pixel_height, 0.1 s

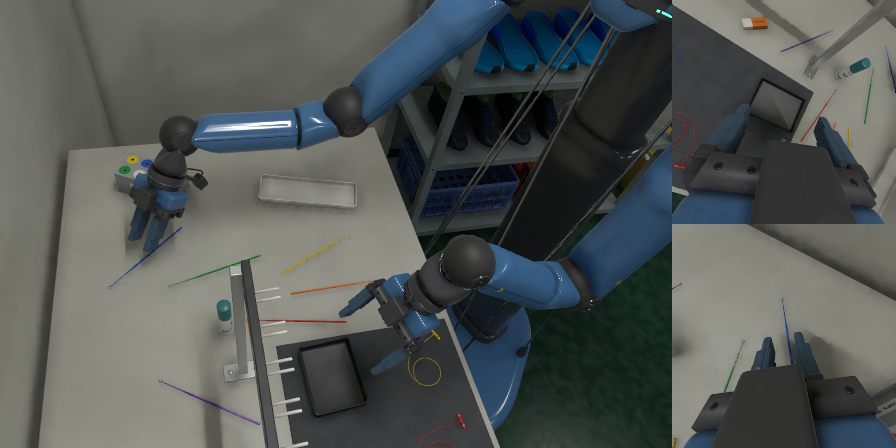R -286 867 613, -33 81 -48, -82 0 57, 30. L 131 779 381, -55 82 -17, -50 -17 85, 94. Base. Camera 929, 8 78 62, 99 -11 0

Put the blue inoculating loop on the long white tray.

R144242046500501500490 L363338149
